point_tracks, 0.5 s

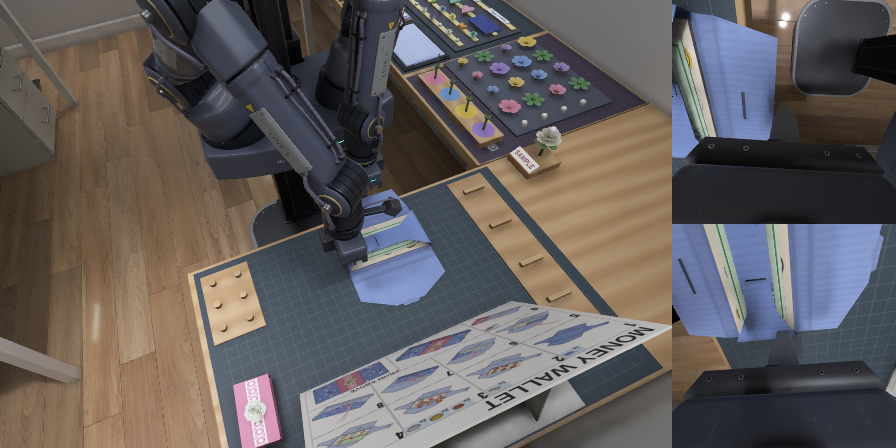R 21 71 758, 6 56 82, 32 77 -55, 0. L 61 -71 885, 7 56 83, -33 -77 55, 0. Base. Camera 694, -7 -56 -82
0: (343.0, 225.0, 0.659)
1: (343.9, 254.6, 0.763)
2: (347.3, 262.9, 0.752)
10: (360.6, 156.3, 0.786)
11: (359.7, 189.6, 0.891)
12: (362.9, 195.8, 0.880)
base: (0.000, 0.000, 0.000)

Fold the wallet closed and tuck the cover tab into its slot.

0: (343.1, 228.1, 0.666)
1: (344.1, 257.1, 0.771)
2: (347.5, 265.3, 0.759)
10: (361.6, 158.7, 0.783)
11: (360.5, 191.8, 0.888)
12: (363.8, 198.1, 0.877)
